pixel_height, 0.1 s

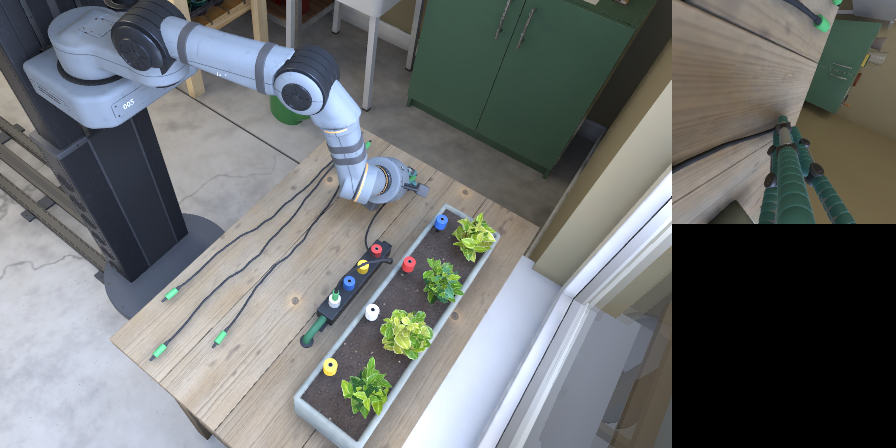R 232 953 808, 50 64 58, -45 -38 81, 15. Base. Camera 973, 4 82 57, 100 -5 0

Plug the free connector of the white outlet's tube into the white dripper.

R409176024500500500485
